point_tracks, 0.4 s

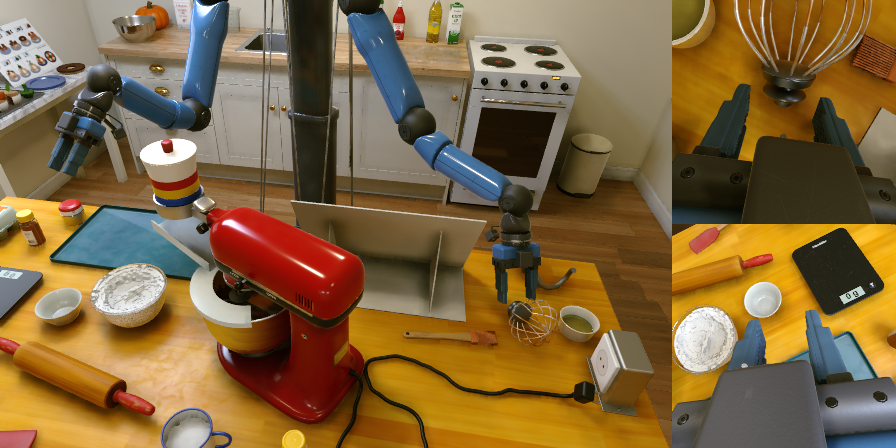R -623 -129 1062, -35 92 -14, -89 -28 37, 40. L 423 168 1091, 7 99 15, -99 9 -13, 60. Base. Camera 837, 1 -80 -60
0: (84.4, 119.2, 1.079)
1: (70.7, 169.4, 1.051)
2: (53.2, 163.2, 1.073)
10: (514.9, 244.4, 1.073)
11: (499.4, 296.5, 1.086)
12: (531.4, 292.8, 1.097)
base: (0.000, 0.000, 0.000)

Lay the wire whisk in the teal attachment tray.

0: (84.5, 119.2, 1.079)
1: (70.7, 169.4, 1.051)
2: (53.2, 163.1, 1.073)
10: (513.7, 258.0, 1.084)
11: (499.6, 310.1, 1.092)
12: (531.3, 306.0, 1.103)
